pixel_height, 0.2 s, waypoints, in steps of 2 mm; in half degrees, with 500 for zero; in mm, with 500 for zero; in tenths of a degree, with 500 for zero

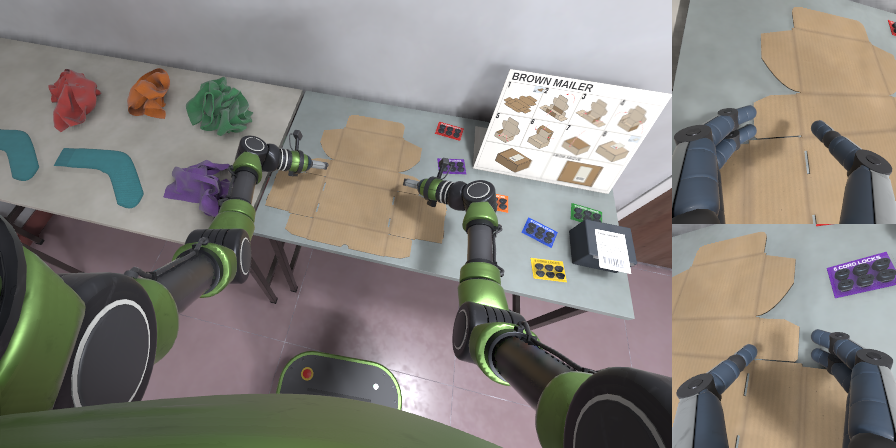R 256 826 568, -9 74 66, 98 18 -8, 59, tips 0 -39 145, 12 38 147, -12 38 147. L -71 824 647, 38 74 55, 91 -18 -38, 60, tips 0 39 145, 12 -38 146, -12 -38 146. Base. Camera 1659, 0 89 46, 100 0 0

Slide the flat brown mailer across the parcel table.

R419185411500500500501t500500500i500500500m500500500 L313164412500500500501t500500500i500499500m500499500 B500500500
